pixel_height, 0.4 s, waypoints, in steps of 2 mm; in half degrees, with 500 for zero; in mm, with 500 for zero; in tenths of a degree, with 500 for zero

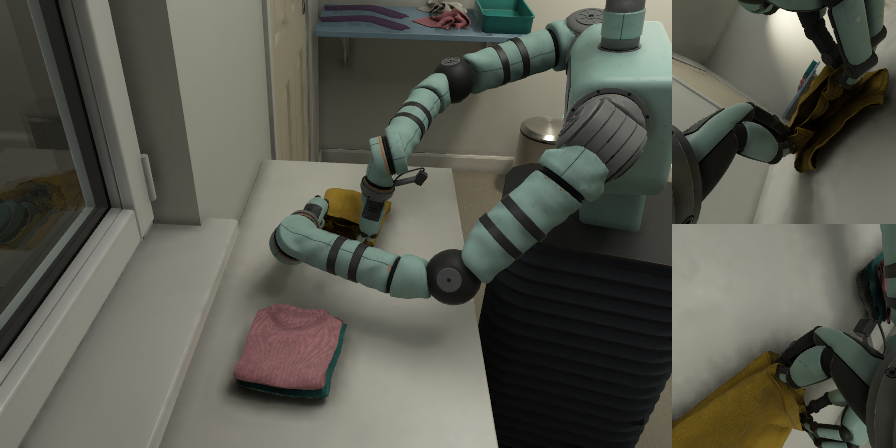R 70 702 968, -10 77 63, -26 59 -76, 0, tips 12 38 102, 17 47 105, 3 45 104. L -31 705 1006, 0 79 61, -27 59 -76, 0, tips 14 -38 102, 19 -49 105, 4 -45 103. Base. Camera 1542, 1 58 82, 100 -1 0

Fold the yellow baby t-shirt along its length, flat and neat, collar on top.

R365233418500500500501t503509496i500490496m501498499 L317222417498500501500t500492497i498511495m499502499 B500500500
